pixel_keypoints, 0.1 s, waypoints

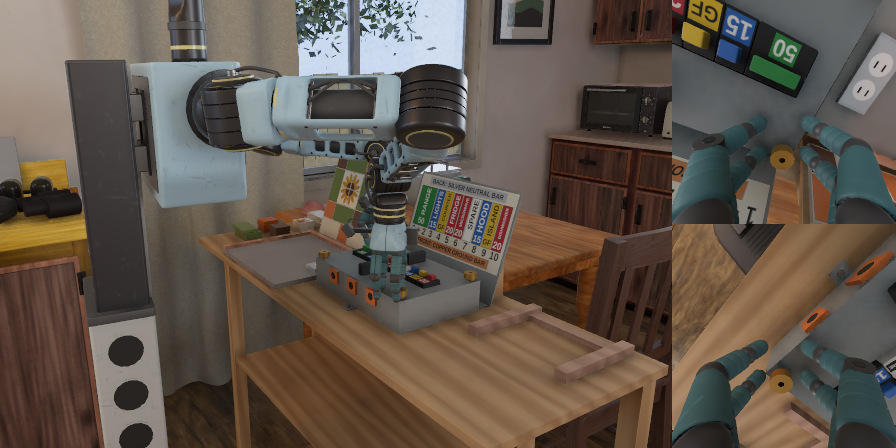R 102 123 1129, 2 97 26, 24 -26 94, 33, tips 19 -24 131, 19 25 131, -19 25 131, -19 -29 131. L 111 41 1434, 2 96 26, -81 -14 57, 34, tips 19 25 131, 19 -25 131, -19 -28 131, -19 25 131. Base. Camera 497, -2 -96 -26

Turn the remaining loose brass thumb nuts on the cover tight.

R561511470557612469563595474t500499500i500500500m500500500r500505500 L558451501550520500567524502t500500499i500500500m500502499r500499500 B500500501
